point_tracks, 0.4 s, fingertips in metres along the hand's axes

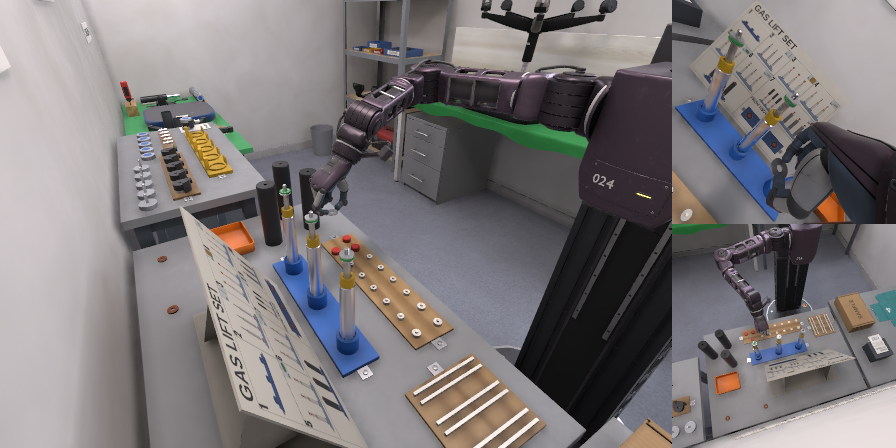R -11 -24 731, 2 84 55, -79 35 -50, 9, tips 15 24 91, 15 54 92, 5 38 54, -9 35 49, -18 34 44. Base. Camera 561, -2 -84 -54
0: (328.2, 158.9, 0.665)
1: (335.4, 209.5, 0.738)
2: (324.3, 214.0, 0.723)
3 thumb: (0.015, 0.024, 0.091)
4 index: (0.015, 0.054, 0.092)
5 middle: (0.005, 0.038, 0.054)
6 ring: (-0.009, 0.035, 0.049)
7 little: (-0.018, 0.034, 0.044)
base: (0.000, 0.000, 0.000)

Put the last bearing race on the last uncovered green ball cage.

0: (293.6, 119.7, 0.643)
1: (302.6, 176.5, 0.714)
2: (294.7, 179.3, 0.703)
3 thumb: (0.016, 0.028, 0.089)
4 index: (0.015, 0.050, 0.090)
5 middle: (0.005, 0.037, 0.054)
6 ring: (-0.008, 0.035, 0.049)
